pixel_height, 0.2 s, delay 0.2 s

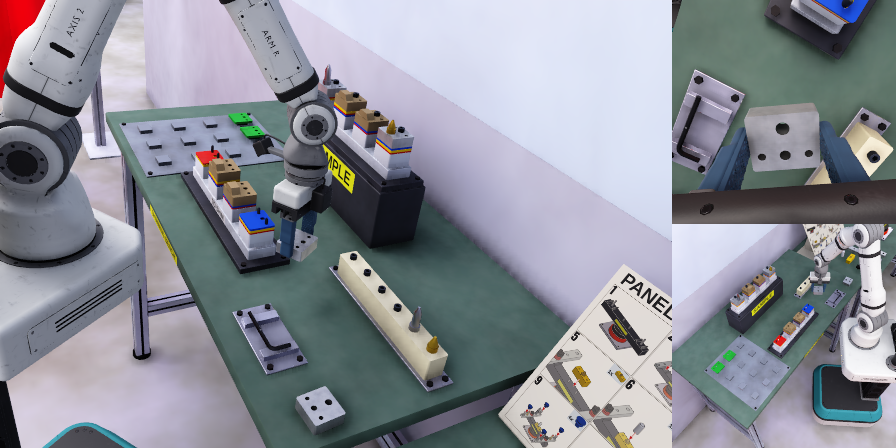R 9 582 857, 0 100 -1, 47 1 88, 56. Base. Camera 691, 7 53 84, 99 -13 0

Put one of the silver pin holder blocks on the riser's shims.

R275213120501440500490 B500500500
